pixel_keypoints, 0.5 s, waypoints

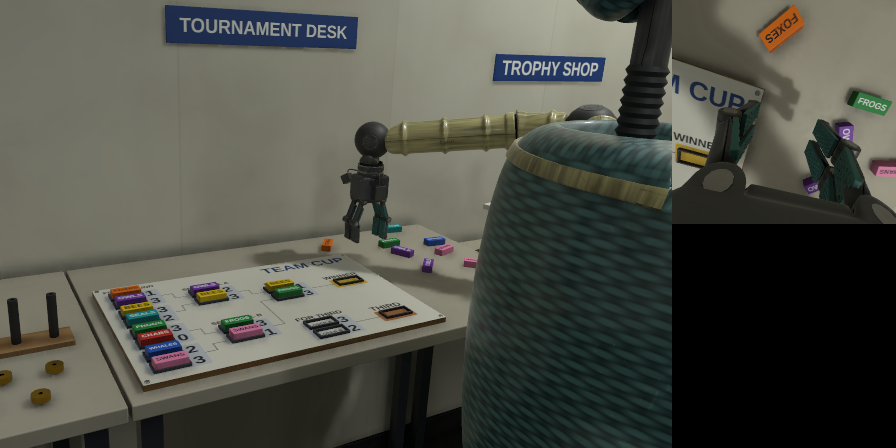R 74 22 1600, -6 96 29, 84 -11 53, 70. Base. Camera 545, 5 -95 -29

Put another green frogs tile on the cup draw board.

R557437570540506570566500569 B500500500
